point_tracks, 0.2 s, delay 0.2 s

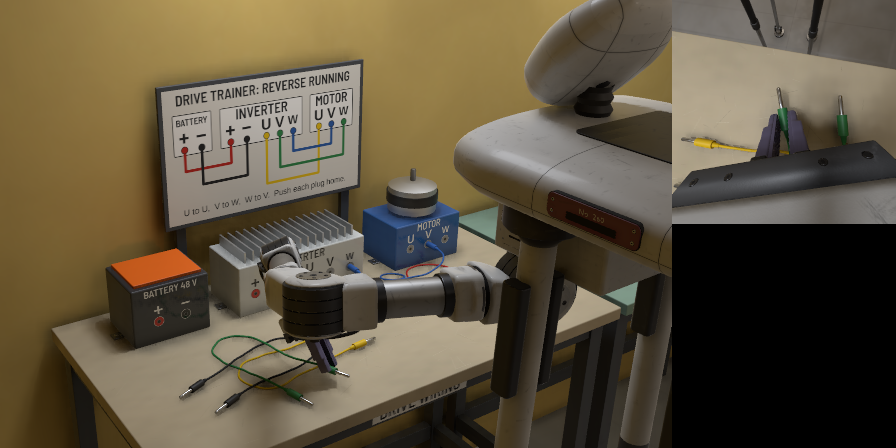R -17 265 1676, 39 91 13, -51 33 -79, 12. Base. Camera 942, 1 -92 -39
0: (301.4, 305.9, 1.660)
1: (330.7, 358.7, 1.689)
2: (321.9, 366.5, 1.663)
base: (0.000, 0.000, 0.000)

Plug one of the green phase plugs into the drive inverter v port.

0: (301.8, 273.4, 1.660)
1: (331.3, 322.4, 1.704)
2: (329.9, 327.5, 1.685)
